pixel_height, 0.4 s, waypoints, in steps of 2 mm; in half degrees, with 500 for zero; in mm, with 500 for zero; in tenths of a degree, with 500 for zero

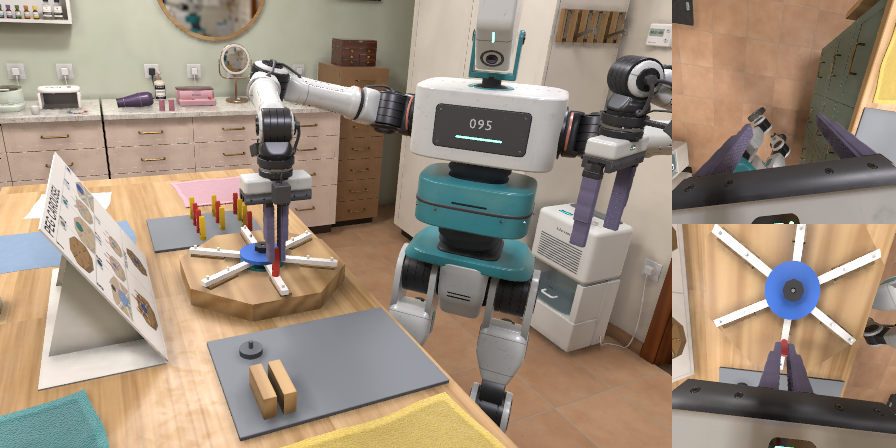R -99 459 937, 0 100 0, 92 0 39, 11. L 468 335 833, 0 100 0, -76 0 -65, 115. Base. Camera 1442, 2 38 92, 100 -5 0

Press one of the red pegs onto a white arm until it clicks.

R275253492500499500515 L595229554 B500500500
